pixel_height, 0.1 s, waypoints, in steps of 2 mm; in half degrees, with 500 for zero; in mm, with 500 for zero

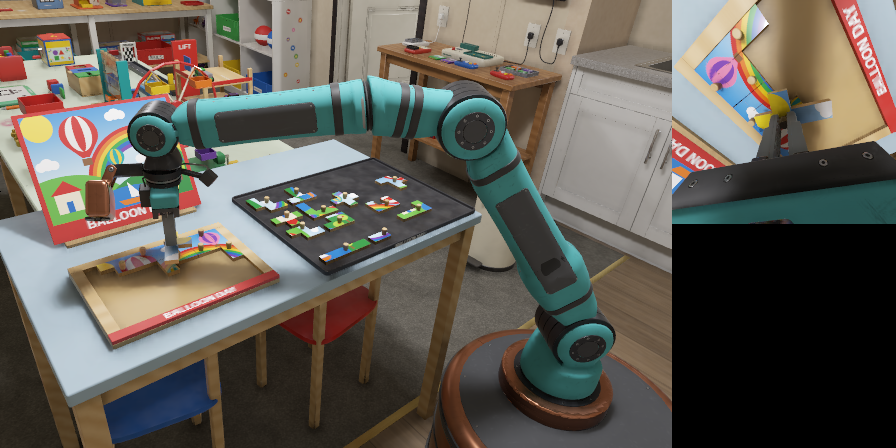R -295 560 876, 1 100 0, 26 0 -97, 11. Camera 1422, 3 50 86, 100 -6 0

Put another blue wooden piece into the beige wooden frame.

R124244431500472501489
